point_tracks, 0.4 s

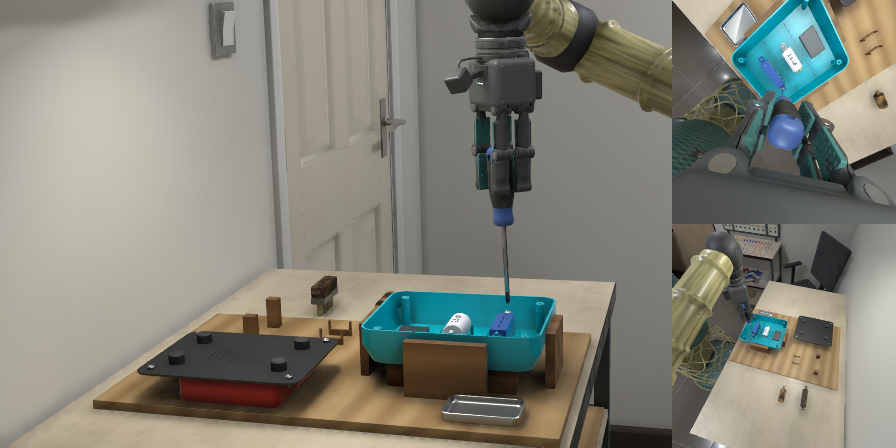R 210 -60 1374, 5 98 20, -32 -17 93, 31. Base. Camera 1339, -4 -98 -20
0: (500.4, 78.9, 1.350)
1: (511.5, 177.6, 1.350)
2: (492.8, 172.3, 1.398)
base: (0.000, 0.000, 0.000)

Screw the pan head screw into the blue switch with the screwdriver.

0: (500.5, 89.8, 1.354)
1: (505.8, 186.5, 1.368)
2: (498.3, 184.3, 1.387)
